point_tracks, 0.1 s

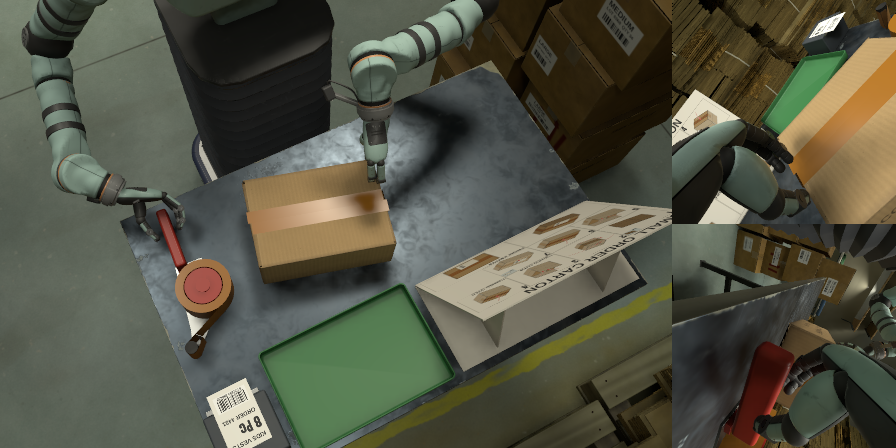R -337 13 1329, 45 88 14, 85 -47 21, 36, tips 15 14 104, 16 63 105, 3 63 104. L 66 -108 1258, -1 38 92, -19 -91 37, 30, tips 13 -18 104, 18 -61 105, 3 -61 105. Base. Camera 2092, 2 -37 -93
0: (136.7, 175.8, 1.312)
1: (153.6, 236.1, 1.323)
2: (179.2, 222.6, 1.335)
3: (0.015, 0.014, 0.104)
4: (0.016, 0.063, 0.105)
5: (0.003, 0.063, 0.104)
10: (373.9, 133.6, 1.147)
11: (367.0, 154.2, 1.267)
12: (372.6, 177.6, 1.248)
13: (0.013, -0.018, 0.104)
14: (0.018, -0.061, 0.105)
15: (0.003, -0.061, 0.105)
base: (0.000, 0.000, 0.000)

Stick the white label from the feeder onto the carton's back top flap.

0: (132.5, 167.9, 1.279)
1: (149.5, 229.8, 1.292)
2: (175.8, 216.3, 1.301)
3: (0.013, 0.015, 0.104)
4: (0.017, 0.064, 0.105)
5: (0.003, 0.064, 0.105)
10: (373.9, 133.6, 1.147)
11: (367.0, 154.3, 1.267)
12: (372.6, 177.6, 1.248)
13: (0.013, -0.017, 0.104)
14: (0.018, -0.060, 0.105)
15: (0.003, -0.060, 0.105)
